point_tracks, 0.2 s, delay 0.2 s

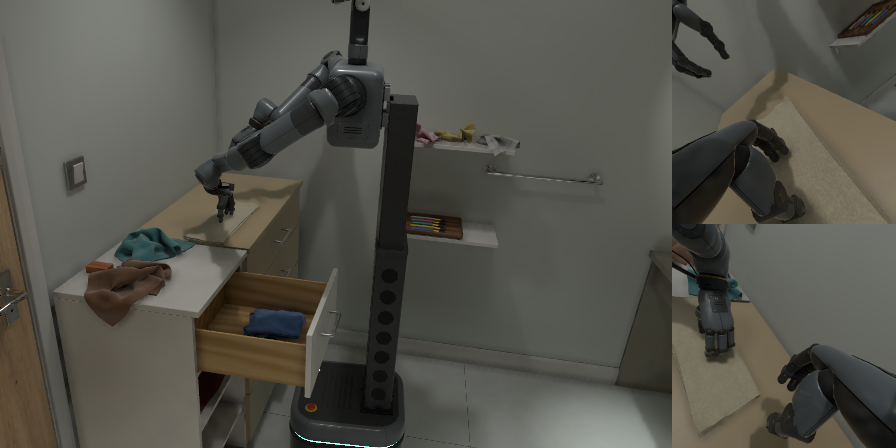R -375 -264 2146, 0 92 39, -97 10 -23, 41, tips 17 18 124, 26 76 125, 6 76 125, -15 76 121. L -421 -35 2007, -5 92 39, -20 37 -91, 60, tips 17 -8 124, 27 -85 124, 6 -85 124, -16 -85 121. Base. Camera 1735, 5 -92 -38
0: (240.6, 128.7, 2.099)
1: (250.2, 157.4, 2.153)
2: (235.0, 158.5, 2.139)
3: (0.017, 0.018, 0.124)
4: (0.026, 0.076, 0.125)
5: (0.006, 0.076, 0.125)
6: (-0.015, 0.076, 0.121)
10: (223.2, 183.8, 1.961)
11: (219.8, 217.6, 1.971)
12: (228.1, 210.2, 2.043)
13: (0.017, -0.008, 0.124)
14: (0.027, -0.085, 0.124)
15: (0.006, -0.085, 0.124)
16: (-0.016, -0.085, 0.121)
base: (0.000, 0.000, 0.000)

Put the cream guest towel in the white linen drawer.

0: (240.6, 128.7, 2.099)
1: (250.2, 157.5, 2.153)
2: (235.0, 158.5, 2.139)
4: (0.026, 0.075, 0.125)
10: (222.7, 184.9, 1.963)
11: (219.3, 218.6, 1.973)
12: (227.8, 211.1, 2.045)
16: (-0.016, -0.084, 0.121)
